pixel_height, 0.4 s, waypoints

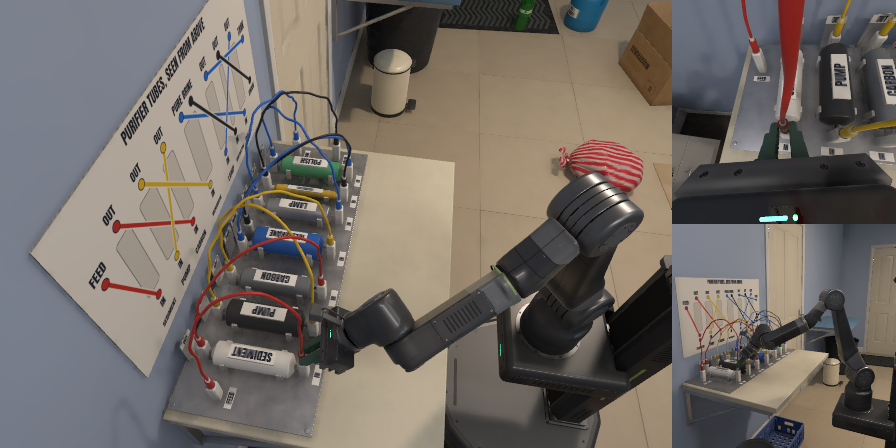R -62 894 357, -63 77 0, 2 2 100, 14. Base. Camera 999, 0 79 61, 100 0 0

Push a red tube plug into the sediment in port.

R306358082500500500487
